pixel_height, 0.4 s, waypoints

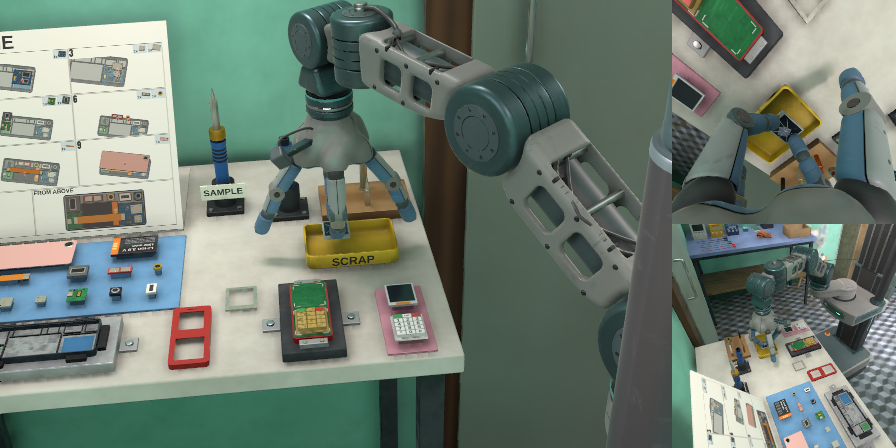R -28 651 1079, 0 100 0, -8 0 100, 24, tips 0 -21 158, 99 0 155, 0 22 158, -99 0 155. Base. Camera 705, -2 52 85, 100 4 0

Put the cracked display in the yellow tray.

R334219051500500500485t500511495i500500500m500483492r500500500 B500500500
